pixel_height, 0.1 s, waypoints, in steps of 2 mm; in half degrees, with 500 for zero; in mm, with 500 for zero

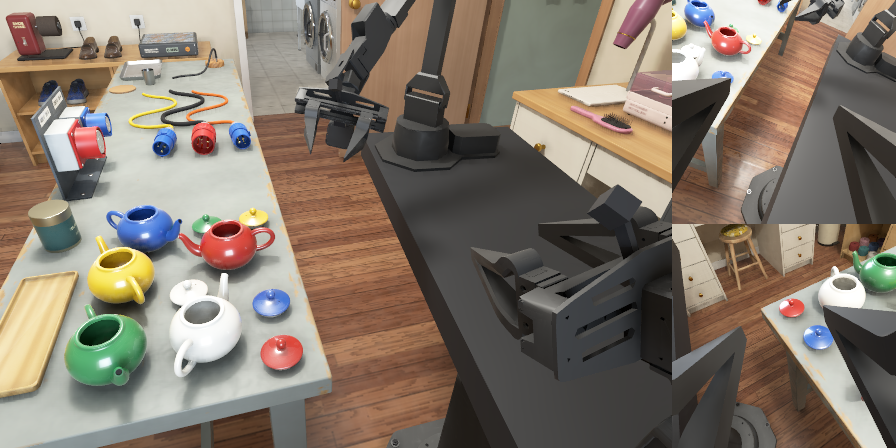R -7 279 603, -21 41 -89, -97 -16 16, 50. L 142 200 261, -37 35 86, 91 -5 41, 66. Camera 1289, 1 56 83, 100 -1 0

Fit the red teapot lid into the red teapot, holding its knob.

R316182492503500498495 L517249544500500500500
